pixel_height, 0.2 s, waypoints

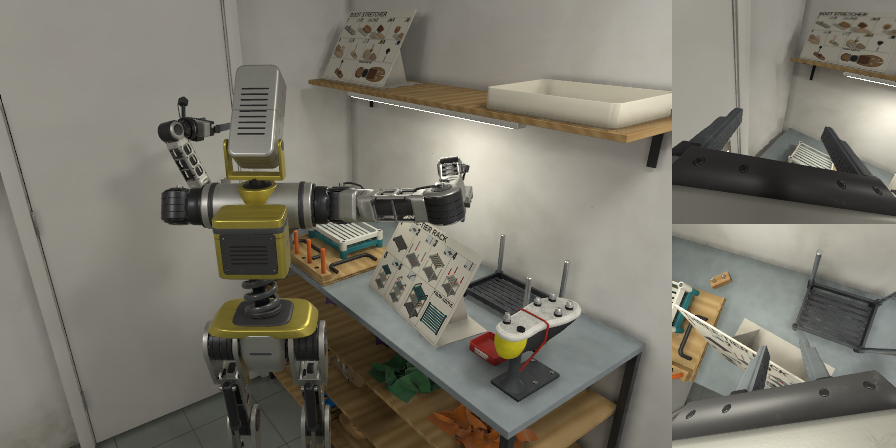R 353 598 1472, 21 88 42, 91 -1 -42, 42. L -420 339 1735, 47 7 88, 88 7 -47, 110. Base. Camera 914, -1 38 92, 100 3 0

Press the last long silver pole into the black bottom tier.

R424208318499491501500 L215122575 B500500500
